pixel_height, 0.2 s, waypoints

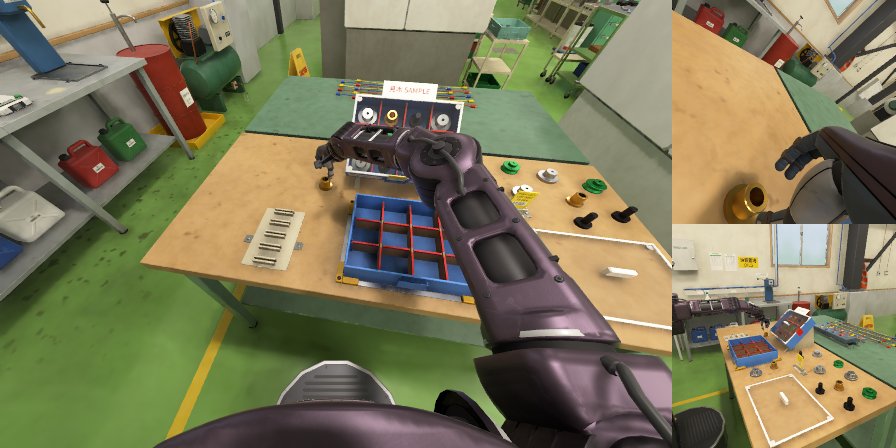R -32 453 568, -1 99 12, -48 -11 87, 40, tips 13 13 105, 20 66 105, 5 66 106, -8 34 55, -18 33 50. Base. Head 0 52. Camera 530, 0 79 61, 100 0 0

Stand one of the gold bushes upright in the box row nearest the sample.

R324172063502503500499t500500500r500500500l500500500 B500500500 E500499
